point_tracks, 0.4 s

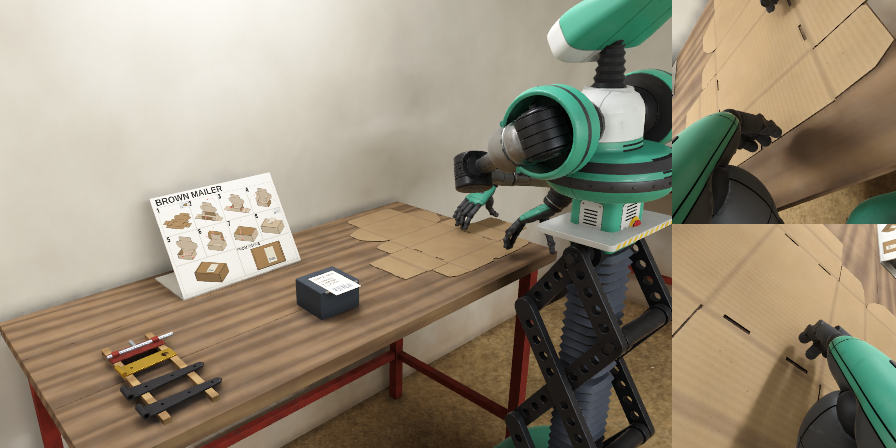R 484 1 1987, 3 93 36, -79 25 -56, 96, tips 15 -37 106, 21 130 107, 3 122 113, -13 131 104, -31 125 83. L 564 69 1718, -6 99 8, 79 10 -60, 96, tips 15 15 122, 21 -109 122, 4 -109 124, -13 -110 120, -28 -108 100. Base. Camera 1559, -3 -94 -34
0: (481.3, 189.4, 1.944)
1: (490.4, 219.2, 2.020)
2: (467.9, 227.8, 1.955)
3: (0.015, -0.037, 0.106)
4: (0.021, 0.130, 0.107)
5: (0.003, 0.122, 0.113)
6: (-0.013, 0.131, 0.104)
7: (-0.031, 0.125, 0.083)
10: (533.3, 205.6, 1.709)
11: (549.8, 249.4, 1.683)
12: (510.2, 244.5, 1.753)
13: (0.015, 0.015, 0.122)
14: (0.021, -0.109, 0.122)
15: (0.004, -0.109, 0.124)
16: (-0.013, -0.110, 0.120)
17: (-0.028, -0.108, 0.100)
base: (0.000, 0.000, 0.000)

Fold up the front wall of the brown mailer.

0: (470.3, 193.3, 1.882)
1: (480.5, 224.5, 1.955)
2: (455.9, 232.8, 1.892)
5: (0.004, 0.130, 0.109)
7: (-0.031, 0.126, 0.084)
10: (534.0, 210.8, 1.711)
11: (550.5, 254.6, 1.687)
12: (510.9, 249.4, 1.756)
14: (0.021, -0.110, 0.123)
15: (0.004, -0.110, 0.124)
17: (-0.028, -0.107, 0.100)
